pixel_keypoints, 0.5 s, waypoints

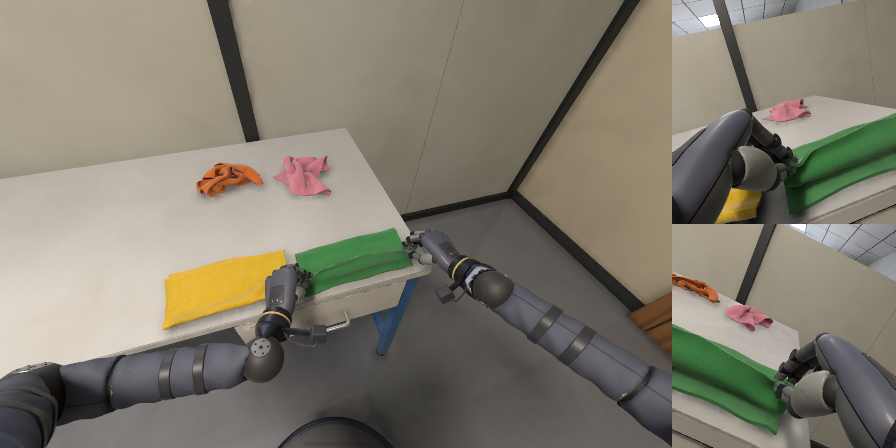R 187 70 704, -42 21 88, -24 -96 11, 0, tips 17 46 121, 20 58 125, 4 55 125, -12 51 121, -27 54 109. L -71 128 652, 34 2 94, 24 97 -11, 0, tips 15 -41 125, 22 -48 125, 4 -49 126, -12 -47 121, -28 -49 109. Base. Head 0 48. Camera 1423, 0 -67 -74

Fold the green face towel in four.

R605542516571553515569542514t502522488i499483493m501493497r500500500l500500500 L446606519472595516470579516t504466482i497517492m500510495r500500500 B500500500 E500500
